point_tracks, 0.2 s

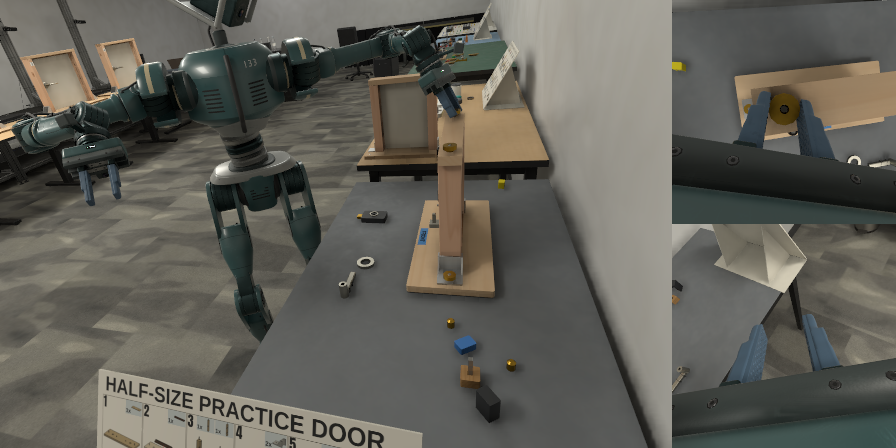R -461 -57 793, 38 83 -41, -92 29 -26, 38. L 321 -307 1084, 52 84 12, -58 46 -68, 28. Base. Camera 1378, -14 -87 -48
0: (94.2, 148.5, 0.842)
1: (117.7, 190.3, 0.801)
2: (86.4, 198.3, 0.785)
10: (431.6, 70.2, 1.069)
11: (450.0, 112.1, 1.067)
12: (456.8, 107.3, 1.100)
base: (0.000, 0.000, 0.000)

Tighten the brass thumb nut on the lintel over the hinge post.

0: (94.3, 148.5, 0.842)
1: (117.8, 190.3, 0.801)
2: (86.5, 198.2, 0.786)
10: (437.4, 67.8, 1.083)
11: (448.2, 110.9, 1.077)
12: (459.2, 107.4, 1.093)
